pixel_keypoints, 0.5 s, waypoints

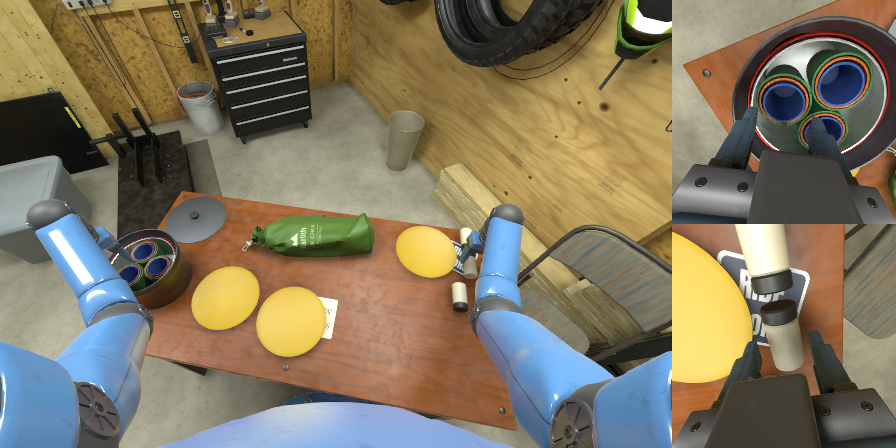R 444 116 928, 0 59 81, 98 14 -11, 56. L -608 115 795, -1 59 81, 64 -62 45, 58. Base. Head 0 54. Camera 875, 0 -59 -81

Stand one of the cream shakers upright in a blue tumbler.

R647529527627557522638560527 L251526500294547500267575500 B500500500
